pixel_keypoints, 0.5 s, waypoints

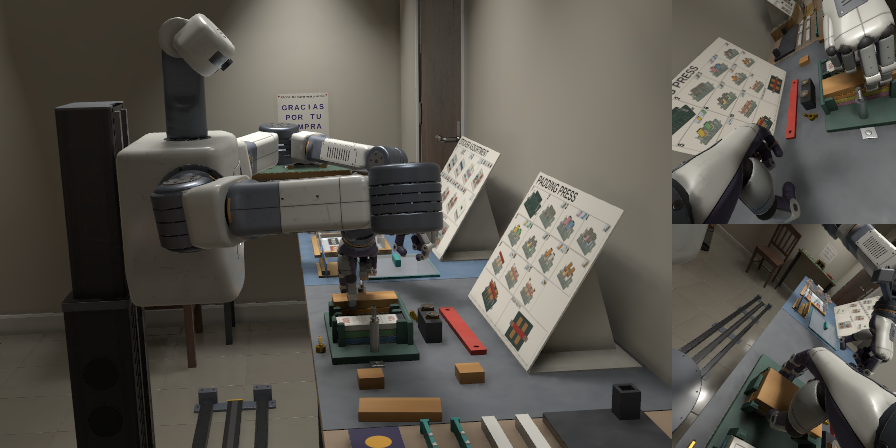R 27 138 1561, 4 97 22, -7 -22 97, 45, tips 15 16 124, 23 76 126, 7 77 125, -10 43 56, -22 42 51. L 161 76 1735, 2 98 20, -56 -15 81, 24, tips 16 -17 107, 17 -70 108, 6 -43 74, -10 -41 66, -21 -39 59. Base. Camera 1328, -3 -98 -21

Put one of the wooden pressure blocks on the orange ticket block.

R511515500515613505512602496t501515498i500492499m499493498r500500500l500500500 L575468500569549498581554501t501494499i500500500m500500501r500500501l500500501 B500500500
